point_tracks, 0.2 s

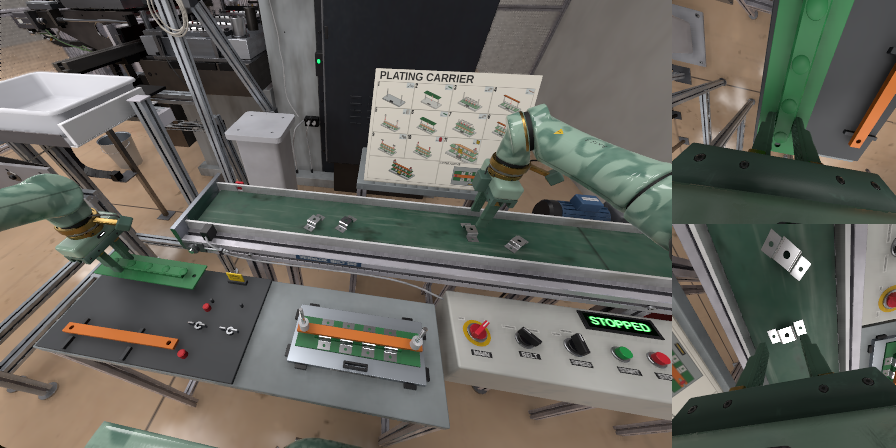R 347 -23 596, 0 69 72, -16 71 -68, 45. L -527 94 607, -1 69 72, -16 71 -68, 24. Base. Head 9 46. Camera 1372, 0 -70 -72
0: (502.9, 171.7, 0.510)
1: (475.3, 204.7, 0.618)
2: (481.8, 223.2, 0.574)
10: (85.8, 228.1, 0.521)
11: (114.1, 268.5, 0.592)
12: (127.5, 253.9, 0.622)
base: (0.000, 0.000, 0.000)
head: (0.162, 0.801)

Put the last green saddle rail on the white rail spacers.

0: (502.9, 171.7, 0.509)
1: (475.3, 204.7, 0.618)
2: (481.8, 223.1, 0.574)
10: (97.2, 222.0, 0.492)
11: (129.6, 261.2, 0.571)
12: (135.7, 254.3, 0.585)
